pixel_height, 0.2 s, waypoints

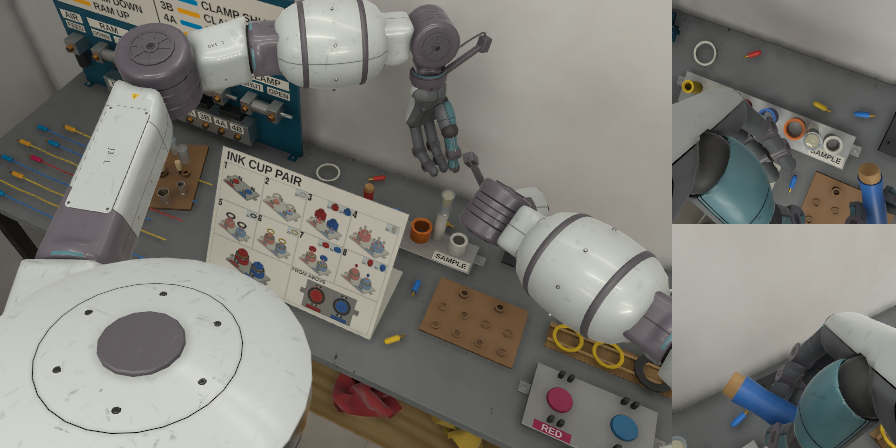R 325 853 670, -14 89 43, 97 3 24, 24, tips 21 35 153, 33 81 155, 9 80 154. L 215 774 738, 33 68 -65, 33 -73 -60, 35, tips 22 -30 153, 34 -86 155, 9 -86 155. Base. Camera 1059, 0 80 61, 100 -1 0

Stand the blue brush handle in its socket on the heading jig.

R489214224510485501485t501511497i499494498m500495498 L454163295489499495501t500500500i500500500 B500500500
